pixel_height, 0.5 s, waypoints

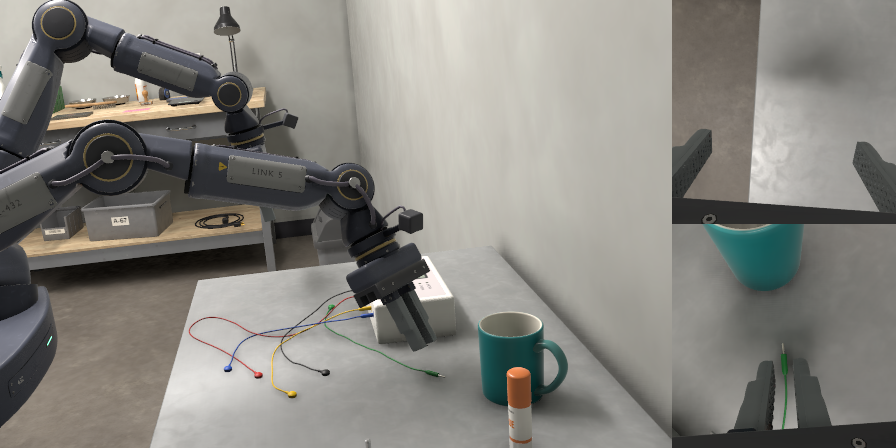R 72 438 938, 37 87 -33, -66 0 -75, 14. L -162 348 1385, 18 98 1, 7 0 -100, 110. Camera 491, -3 27 96, 100 10 0

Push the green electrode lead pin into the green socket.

R426364014501499500500 L268205143
